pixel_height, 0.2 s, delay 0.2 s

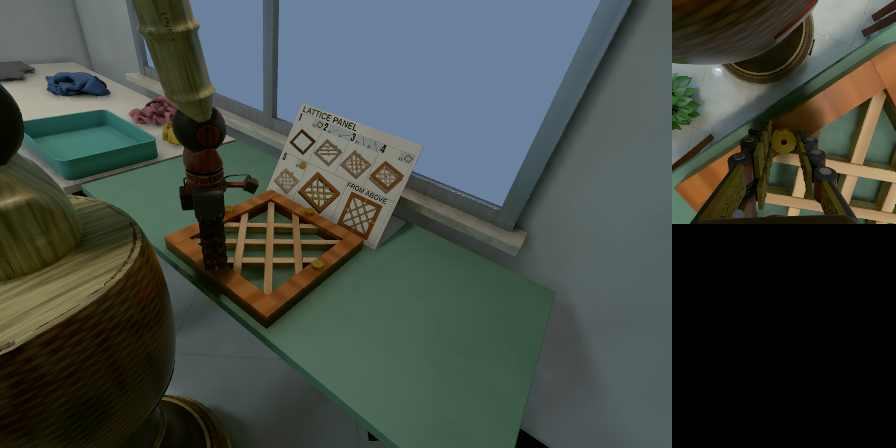R -201 489 542, 0 100 0, -37 0 93, 26. Base. Camera 567, 7 57 82, 99 -12 0

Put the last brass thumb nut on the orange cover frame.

R214257069500500500490 B500500500
